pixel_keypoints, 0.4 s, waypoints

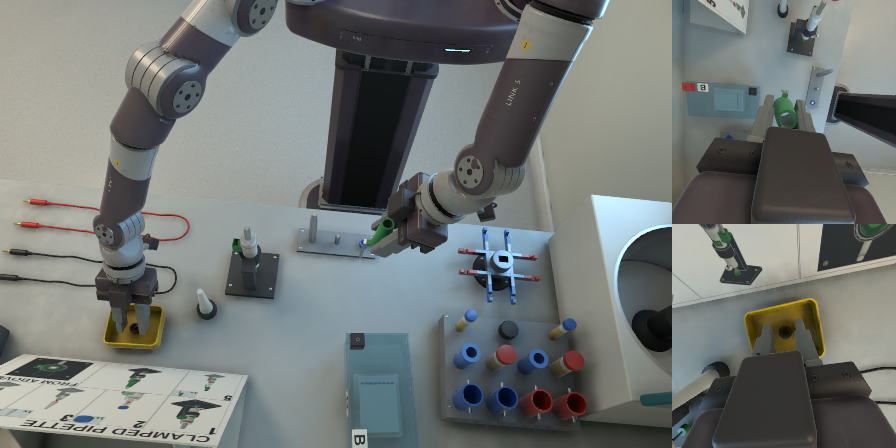R -386 191 1001, -10 85 52, -99 -10 -3, 31. L 70 22 797, -50 39 78, 8 -87 48, 29. Base. Camera 1809, 8 -48 -88

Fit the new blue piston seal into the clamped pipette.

R289545429311628434282624434 L595471500546512491546528509 B499500500
